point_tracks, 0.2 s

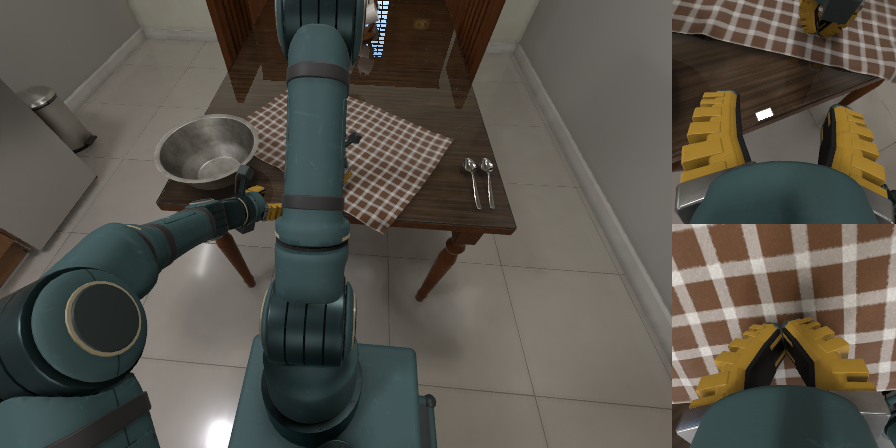R 5 -133 849, 12 41 91, 80 50 -33, 0. L -154 -57 717, 47 -25 84, 82 47 -32, 63. Head -85 56. Camera 1404, 0 -56 -83
0: (331.3, 151.9, 0.741)
1: (334.0, 176.2, 0.853)
2: (339.5, 179.2, 0.846)
10: (235.8, 210.6, 0.616)
11: (285.7, 207.7, 0.704)
12: (260.3, 192.8, 0.731)
head: (-1.485, 0.978)

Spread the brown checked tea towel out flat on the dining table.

0: (330.8, 158.8, 0.730)
1: (333.7, 182.5, 0.842)
2: (339.2, 185.6, 0.835)
10: (235.8, 210.6, 0.616)
11: (285.5, 207.6, 0.704)
12: (260.4, 192.9, 0.731)
head: (-1.482, 0.976)
